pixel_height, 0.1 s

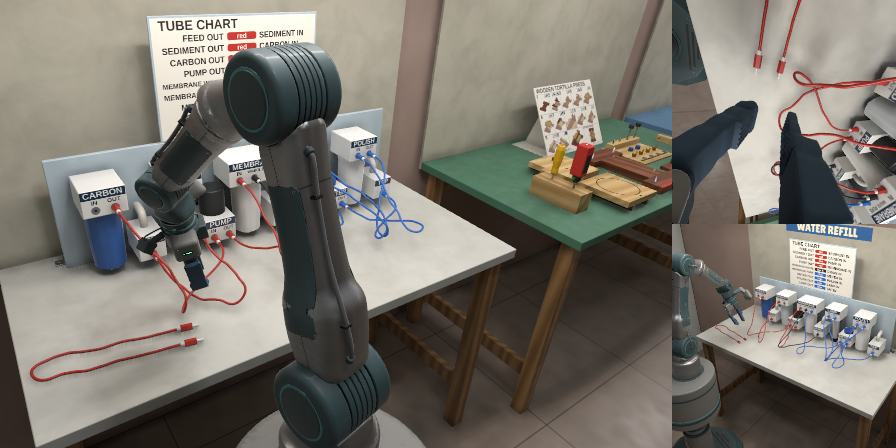R -258 618 887, 6 94 34, -38 -30 88, 32. Base. Camera 796, 3 49 87, 100 -6 0

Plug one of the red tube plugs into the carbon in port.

R195268178500500500500 B485520499
